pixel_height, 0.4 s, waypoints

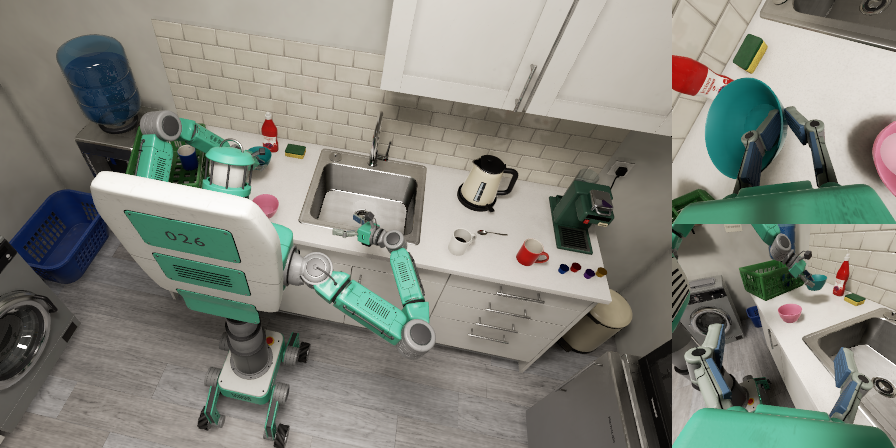R 94 1225 997, -81 23 54, 59 28 76, 116. L -252 1336 1408, 45 71 54, 54 26 -80, 5. Base. Camera 1467, 4 78 63, 100 -5 0

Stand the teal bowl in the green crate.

R342223242500500500500 L232148212500479500495 B500500500
